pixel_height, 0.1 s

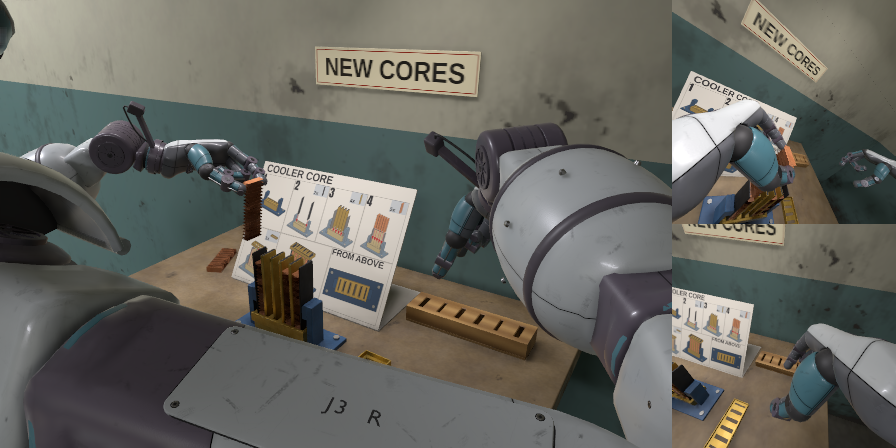R 175 350 722, -35 90 24, 57 0 82, 38, tips 21 18 153, 21 98 155, 9 54 92. L -168 295 931, 76 38 -53, -57 0 -82, 19, tips 21 -32 153, 23 -87 155, 8 -55 78. Base. Camera 612, 0 38 93, 100 1 0

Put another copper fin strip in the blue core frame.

R452255261500500500499t500500500i500499499m500500500 L260183317492500489485t502482496i502518496m500500500 B500500500
